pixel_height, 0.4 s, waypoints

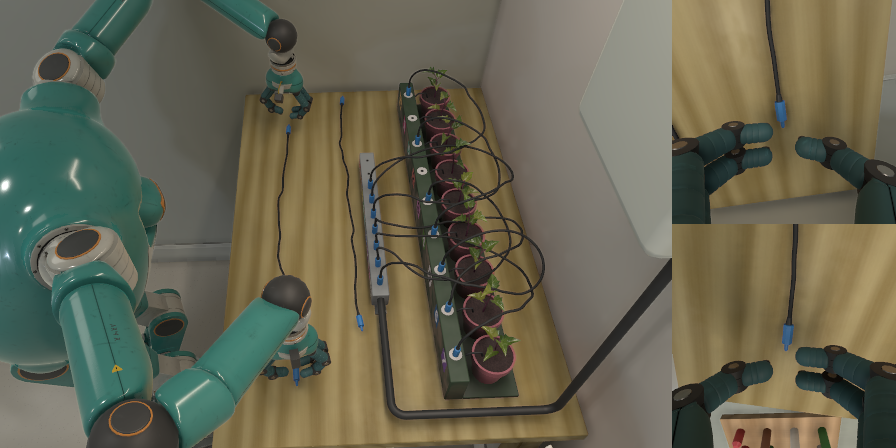R -81 960 421, -1 100 -5, 97 2 25, 18, tips 0 -18 130, 12 18 130, -12 17 131. L -131 959 1116, -2 100 5, -98 -3 17, 18, tips 0 18 130, 12 -17 131, -12 -17 130. Base. Camera 1009, 0 78 62, 100 1 0

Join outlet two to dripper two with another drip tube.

R294365023500498500499t500500500i500501500m500500500 L286127023500501501499t500500500i500499500m500499500
